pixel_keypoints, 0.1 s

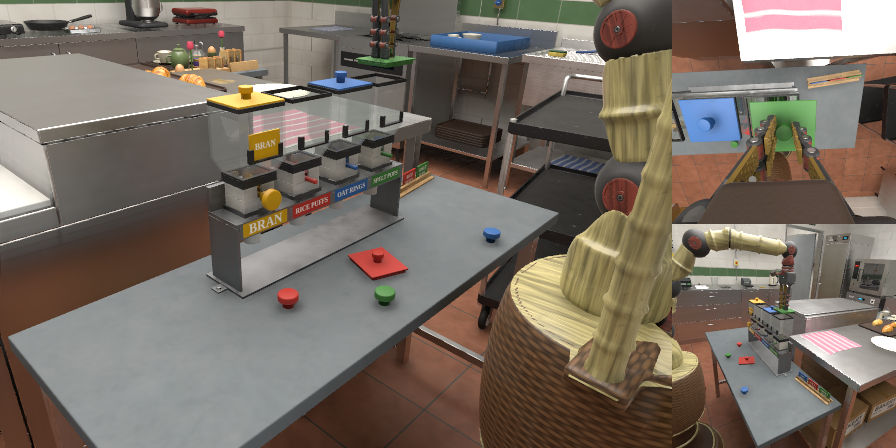R 112 -393 1166, -2 91 42, 68 -30 67, 24. Base. Camera 566, 3 -90 -43

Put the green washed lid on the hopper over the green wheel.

R546160503536248506546245502 B500500500
